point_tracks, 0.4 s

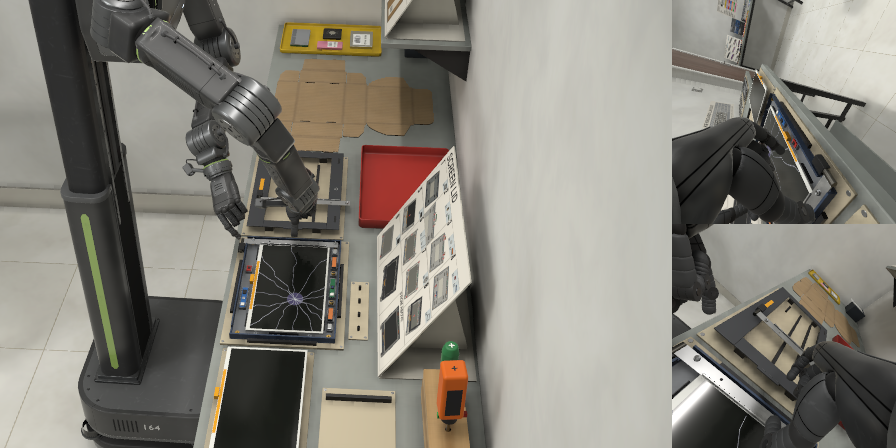R -91 4 1998, -3 77 64, 4 -64 77, 28, tips 13 11 92, 13 66 92, 5 36 62, -8 34 56, -18 33 50. L -215 1 1991, 48 70 53, 4 -62 78, 41, tips 13 -2 104, 13 -76 105, 5 -36 63, -9 -33 55, -18 -33 50. Base. Camera 1340, 2 -77 -64
0: (294.1, 181.7, 1.922)
1: (293.5, 231.7, 1.980)
2: (295.2, 217.9, 2.017)
3: (0.013, 0.011, 0.092)
4: (0.013, 0.066, 0.092)
5: (0.005, 0.036, 0.062)
6: (-0.008, 0.034, 0.056)
7: (-0.018, 0.033, 0.050)
10: (208.1, 184.5, 1.927)
11: (240.0, 215.0, 2.015)
12: (236.6, 232.1, 1.967)
13: (0.013, -0.002, 0.104)
14: (0.013, -0.076, 0.105)
15: (0.005, -0.036, 0.063)
16: (-0.009, -0.033, 0.055)
17: (-0.018, -0.033, 0.050)
base: (0.000, 0.000, 0.000)

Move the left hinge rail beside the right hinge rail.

0: (294.3, 181.4, 1.923)
1: (293.8, 230.3, 1.984)
2: (295.2, 218.8, 2.015)
3: (0.013, 0.017, 0.090)
4: (0.014, 0.061, 0.091)
5: (0.005, 0.037, 0.062)
6: (-0.008, 0.034, 0.055)
7: (-0.018, 0.032, 0.049)
10: (207.4, 186.3, 1.922)
11: (239.1, 217.9, 2.007)
12: (235.9, 233.5, 1.963)
13: (0.013, -0.005, 0.105)
14: (0.013, -0.073, 0.105)
15: (0.004, -0.036, 0.063)
16: (-0.008, -0.034, 0.056)
